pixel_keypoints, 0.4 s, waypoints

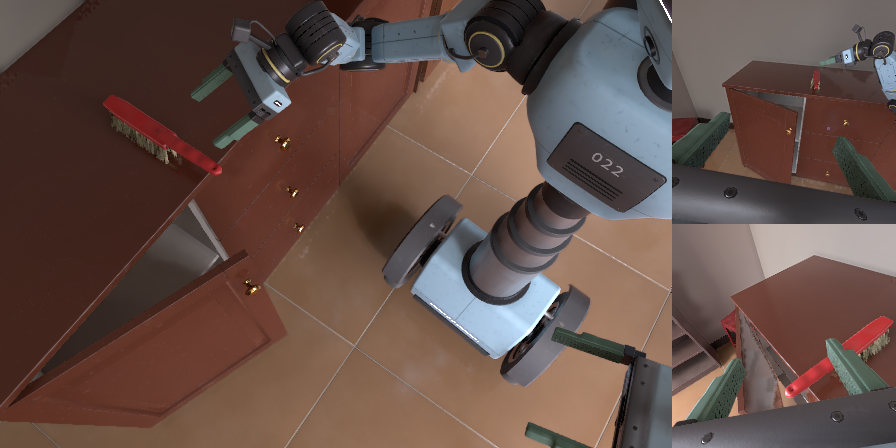R -197 -169 819, -80 53 26, -44 -83 33, 87. L 241 178 582, -88 -27 39, 45 -74 50, 110. Camera 897, -1 -38 -93

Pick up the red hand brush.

R427313508372398530367321529
